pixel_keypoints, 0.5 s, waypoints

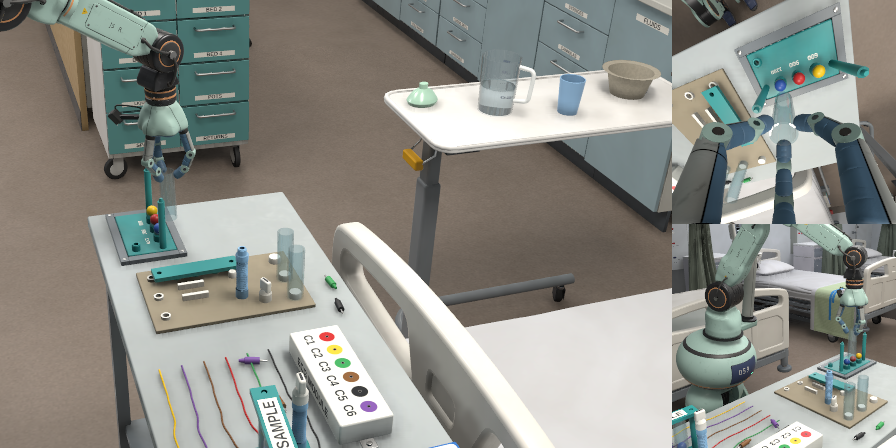R -335 -104 1879, -2 87 49, 50 -42 76, 26, tips 0 -21 146, 18 10 146, -18 10 146. Base. Camera 1018, 5 -87 -49

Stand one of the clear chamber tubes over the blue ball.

R317338497315427500326418494t500510496i487493494m514492493 B500500500
